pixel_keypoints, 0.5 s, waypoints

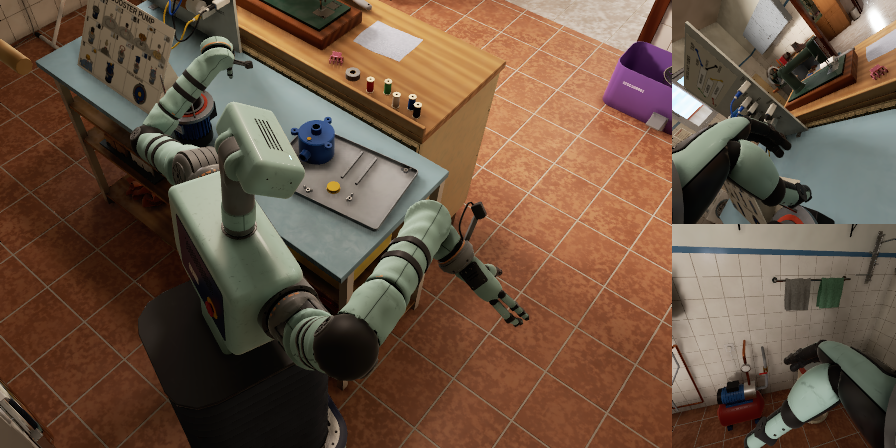R 306 124 1125, 68 31 67, 26 75 -61, 81, tips 13 -10 103, 18 89 104, 3 90 105. L -303 -453 1834, -1 41 91, 9 91 -40, 45, tips 12 -10 105, 20 -68 105, 5 -68 105. Base. Camera 1438, 1 -62 -79

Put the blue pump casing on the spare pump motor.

R635578500660569500684639500i500500500 L452269517454323513459301513t500500500i500499500m500500500 B500500500
